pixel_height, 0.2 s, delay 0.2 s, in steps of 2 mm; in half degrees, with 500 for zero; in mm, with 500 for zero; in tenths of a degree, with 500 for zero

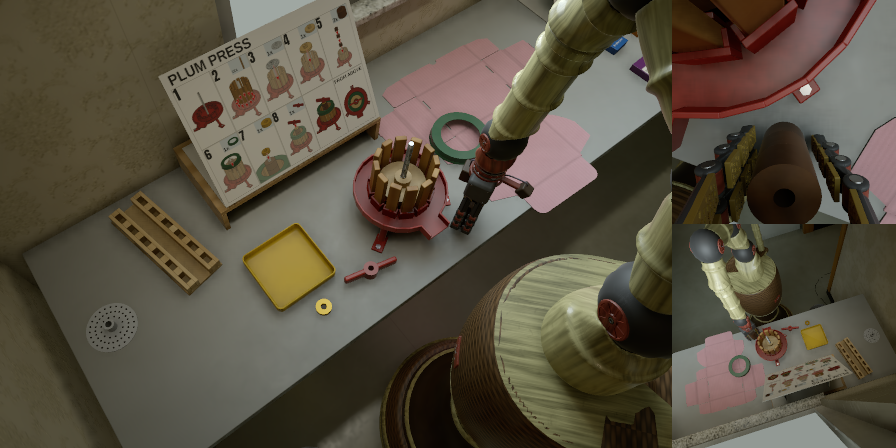R 319 1022 570, 1 100 0, 46 0 89, 58. Base. Camera 1831, 2 88 47, 100 -2 0

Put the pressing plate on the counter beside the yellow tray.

R470203425 B500500500
